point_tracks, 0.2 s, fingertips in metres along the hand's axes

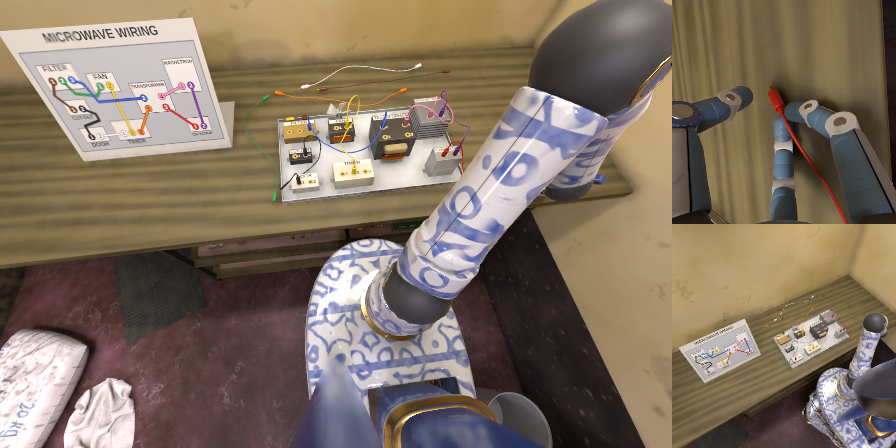R 542 -132 704, 44 -21 87, -45 79 42, 22, tips 0 -40 146, 8 5 146, -7 4 146. Base. Head -7 66. Camera 1456, 0 -41 -91
0: (545.7, 177.2, 0.599)
1: (540.0, 167.9, 0.695)
2: (528.0, 181.3, 0.713)
3 thumb: (0.000, -0.040, 0.146)
4 index: (0.008, 0.005, 0.146)
5 middle: (-0.007, 0.004, 0.146)
base: (0.000, 0.000, 0.000)
head: (-0.120, 1.149)

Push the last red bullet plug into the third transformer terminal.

0: (545.8, 177.1, 0.599)
1: (540.0, 167.9, 0.695)
2: (528.2, 181.1, 0.712)
4 index: (0.007, 0.005, 0.146)
